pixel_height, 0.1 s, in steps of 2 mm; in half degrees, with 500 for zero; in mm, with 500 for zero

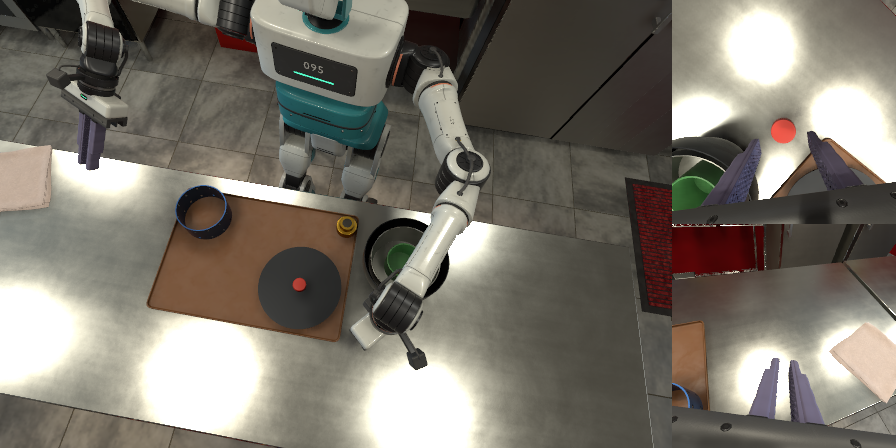R -517 735 431, -39 75 -54, -82 -1 57, 14. L 112 836 96, 0 100 1, -79 0 -61, 69. Camera 1883, 3 93 37, 100 -3 0

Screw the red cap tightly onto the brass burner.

R088160574 L374325522499499500495
